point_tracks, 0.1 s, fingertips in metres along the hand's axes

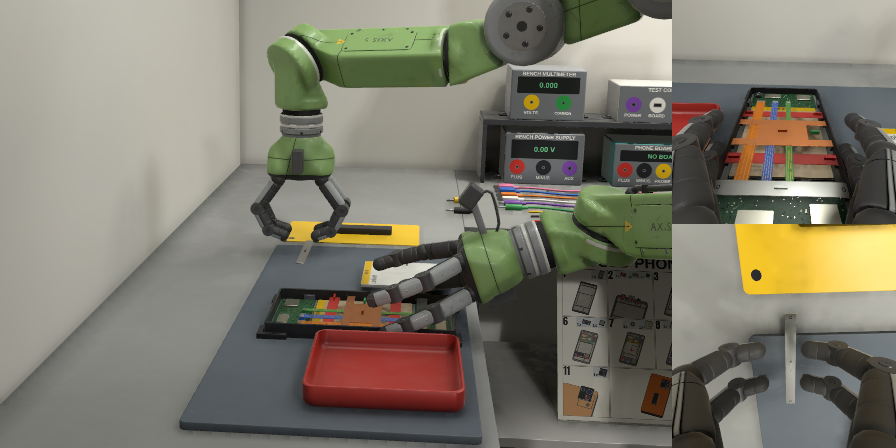R -49 22 1415, -1 97 23, 100 3 -8, 31, tips 18 -23 131, 18 23 130, -18 23 131, -18 -23 131. L 57 79 1115, -94 31 15, 8 -23 97, 122, tips 18 69 147, 18 -69 147, -18 -74 147, -18 70 147. Base. Camera 379, 1 -97 -24
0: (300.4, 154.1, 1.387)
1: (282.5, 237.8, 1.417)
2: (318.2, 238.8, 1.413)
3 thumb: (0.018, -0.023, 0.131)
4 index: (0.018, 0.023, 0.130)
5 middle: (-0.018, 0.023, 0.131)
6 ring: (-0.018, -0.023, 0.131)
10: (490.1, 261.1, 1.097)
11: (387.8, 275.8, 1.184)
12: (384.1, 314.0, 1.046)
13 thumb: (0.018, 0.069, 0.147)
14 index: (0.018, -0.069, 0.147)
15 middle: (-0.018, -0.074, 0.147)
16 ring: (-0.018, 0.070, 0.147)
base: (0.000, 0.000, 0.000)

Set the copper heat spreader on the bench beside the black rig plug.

0: (305.4, 145.5, 1.349)
1: (280.5, 231.5, 1.380)
2: (330.0, 232.9, 1.375)
3 thumb: (0.018, -0.032, 0.131)
4 index: (0.018, 0.032, 0.130)
5 middle: (-0.018, 0.032, 0.131)
6 ring: (-0.018, -0.032, 0.131)
10: (491.2, 260.6, 1.098)
11: (388.5, 277.5, 1.174)
12: (385.8, 310.6, 1.057)
13 thumb: (0.018, 0.058, 0.147)
14 index: (0.018, -0.057, 0.147)
16 ring: (-0.018, 0.059, 0.147)
